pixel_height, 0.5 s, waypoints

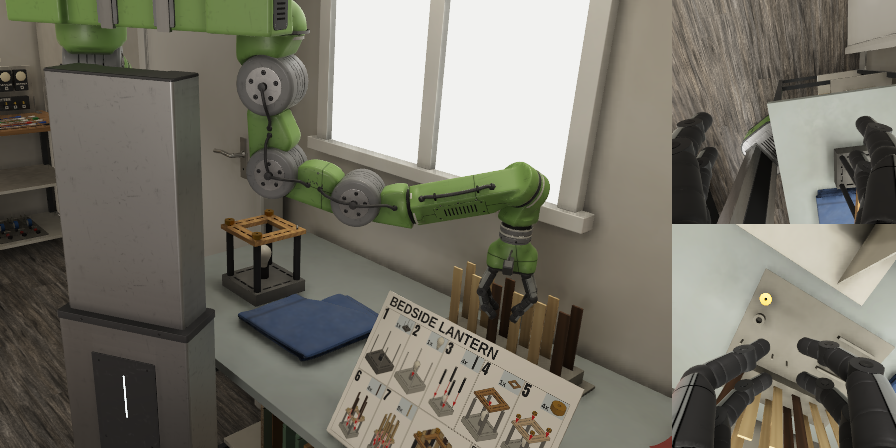R 352 586 1156, 0 100 1, -95 -1 33, 24, tips 18 -20 147, 18 20 147, -18 19 146, -18 -20 147. L -590 485 1821, 1 100 0, 85 0 52, 126, tips 18 74 147, 18 -74 147, -18 -74 147, -18 74 147. Base. Camera 826, 1 34 94, 100 -4 0

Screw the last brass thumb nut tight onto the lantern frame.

R518349185499495500501t500500500i500500500m500500500r500500500 L121157341500500500500 B500500500
